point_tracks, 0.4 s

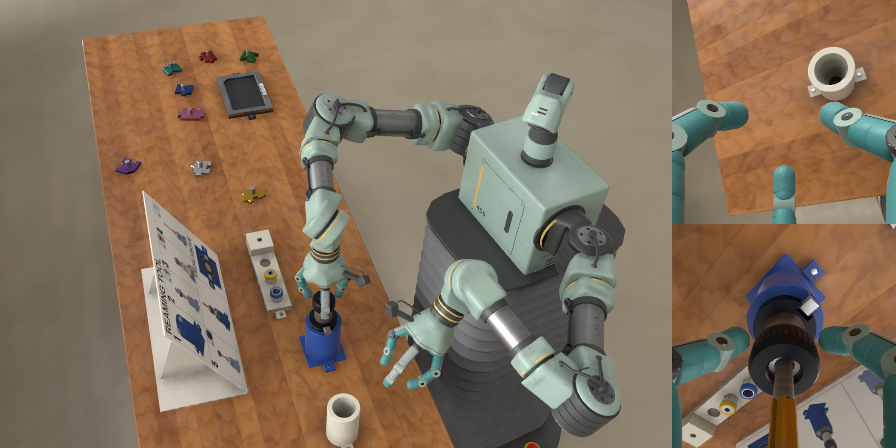R -26 164 1701, -3 69 72, -84 37 -39, 57, tips 0 -36 146, 31 18 146, -32 19 147. L 115 285 1491, -54 77 35, -45 -61 65, 58, tips 0 37 147, 32 -19 147, -32 -18 147. Base. Camera 1510, 3 -70 -71
0: (324.0, 262.1, 1.614)
1: (337.9, 291.4, 1.716)
2: (307.8, 305.9, 1.686)
3: (0.000, -0.036, 0.146)
4: (0.031, 0.018, 0.146)
5: (-0.032, 0.019, 0.147)
10: (432.3, 327.4, 1.449)
11: (385.5, 358.2, 1.516)
12: (406.0, 388.3, 1.466)
13: (0.000, 0.037, 0.147)
14: (0.032, -0.019, 0.147)
15: (-0.032, -0.018, 0.147)
base: (0.000, 0.000, 0.000)

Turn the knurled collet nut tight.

0: (324.0, 262.2, 1.614)
1: (336.6, 291.4, 1.715)
2: (309.4, 306.1, 1.685)
3: (0.000, -0.032, 0.146)
4: (0.027, 0.016, 0.146)
5: (-0.028, 0.016, 0.147)
10: (432.3, 327.3, 1.450)
11: (385.5, 358.1, 1.517)
12: (406.0, 388.2, 1.466)
14: (0.033, -0.018, 0.147)
15: (-0.032, -0.019, 0.146)
